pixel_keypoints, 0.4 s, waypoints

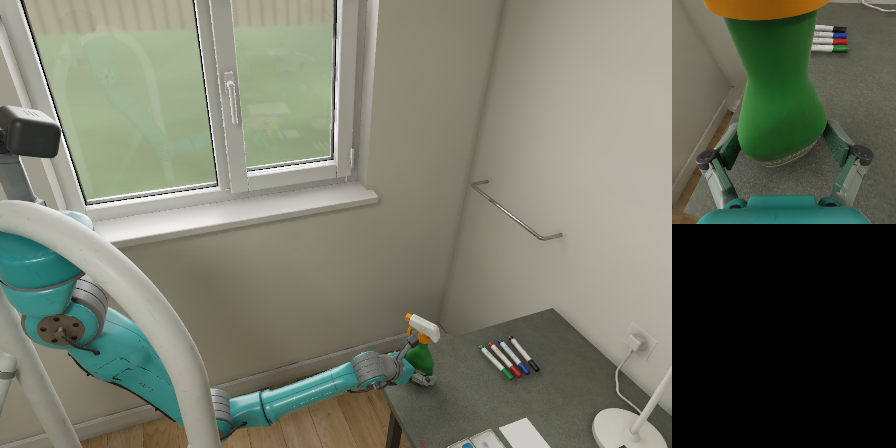R 241 408 1303, 69 19 70, 57 46 -68, 95. Camera 1841, 2 -84 -54

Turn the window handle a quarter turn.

R538710455550686462581730456
